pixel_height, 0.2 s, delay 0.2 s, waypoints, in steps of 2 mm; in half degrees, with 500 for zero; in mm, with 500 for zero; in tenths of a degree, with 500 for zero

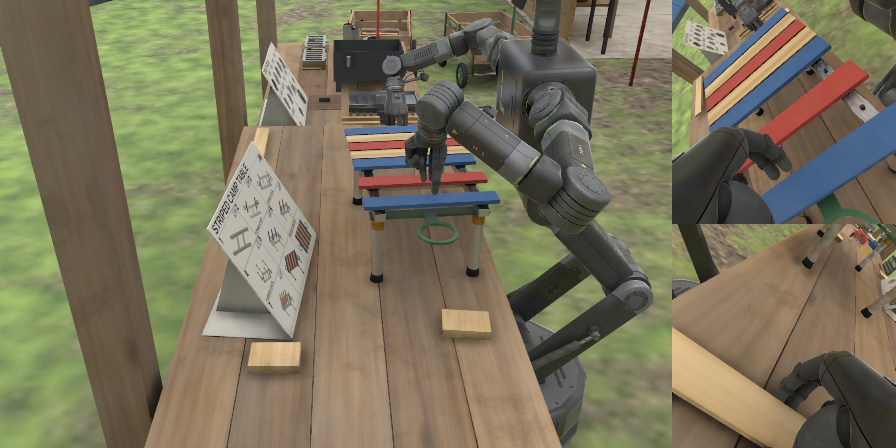R 208 895 2128, 0 100 -2, 3 -2 -100, 40, tips 15 19 124, 24 74 126, 6 74 125, -10 41 60, -20 40 55. L 195 649 1279, 0 99 -10, 8 -10 -99, 58, tips 15 -10 124, 24 -83 125, 6 -84 125, -10 -40 66, -22 -39 60. Base. Camera 1717, -1 51 86, 100 1 0

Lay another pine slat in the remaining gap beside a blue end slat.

R400124426500500500485t501516497i499491499m500491498r499501496l500500498 L430181534501501500501t500500500i500499500m500500500r500500500l500500500 B500500500
